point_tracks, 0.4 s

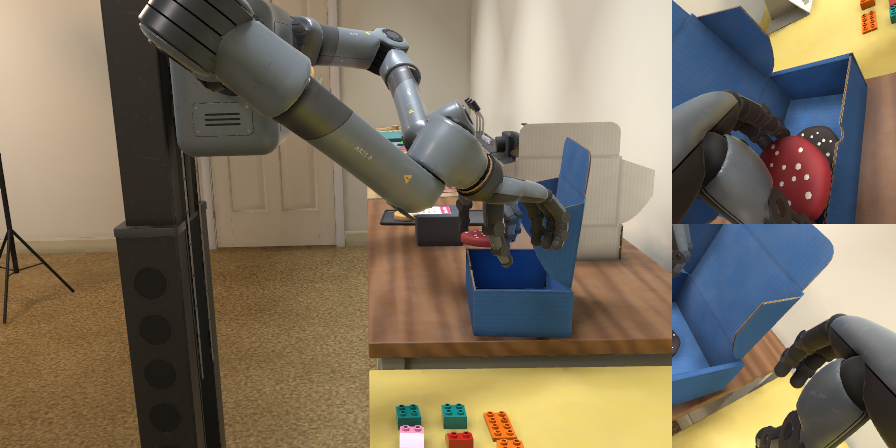R 270 33 989, 27 90 35, 85 -39 35, 49, tips 16 14 123, 26 79 124, 6 80 125, -16 80 121. L 270 18 1273, 3 96 26, -54 -20 82, 79, tips 17 -1 124, 28 -95 125, 6 -97 125, -16 -90 121. Base. Camera 1247, -4 -97 -25
0: (507.2, 169.2, 0.947)
1: (504.2, 256.0, 0.977)
2: (540.2, 236.7, 1.001)
3: (0.016, 0.014, 0.123)
4: (0.026, 0.079, 0.124)
5: (0.006, 0.080, 0.125)
6: (-0.016, 0.080, 0.121)
10: (482.0, 168.8, 1.242)
11: (462.2, 227.0, 1.314)
12: (499.9, 238.5, 1.233)
13: (0.017, -0.001, 0.124)
14: (0.028, -0.095, 0.125)
15: (0.006, -0.097, 0.125)
16: (-0.016, -0.090, 0.121)
base: (0.000, 0.000, 0.000)

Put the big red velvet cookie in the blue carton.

0: (507.2, 169.3, 0.947)
1: (504.1, 256.1, 0.977)
2: (540.2, 236.7, 1.001)
5: (0.006, 0.079, 0.124)
6: (-0.015, 0.080, 0.121)
10: (508.4, 178.1, 1.180)
11: (490.9, 239.4, 1.247)
12: (523.3, 250.8, 1.175)
13: (0.018, -0.010, 0.124)
14: (0.028, -0.090, 0.126)
15: (0.006, -0.094, 0.125)
16: (-0.017, -0.091, 0.121)
